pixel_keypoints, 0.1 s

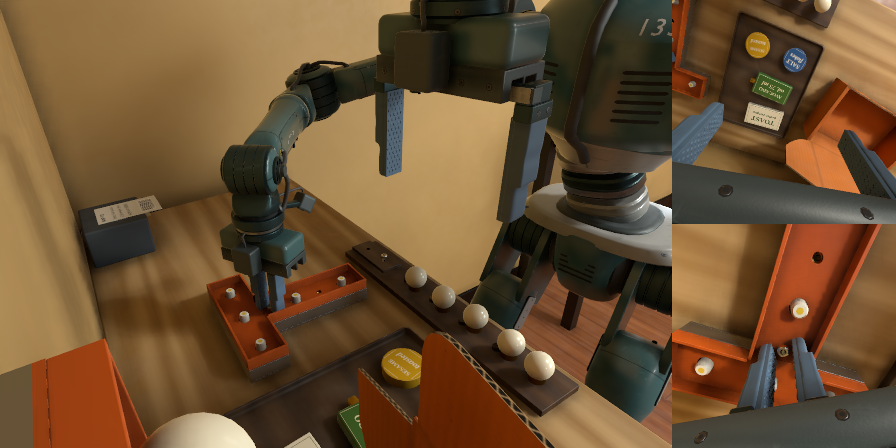R -97 115 663, 4 88 47, 88 20 -44, 17. L 87 -36 362, 4 88 48, 63 35 -69, 110. Base. Camera 452, -4 -88 -48

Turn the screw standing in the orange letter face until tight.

R424509500428612494439618506 B500500500
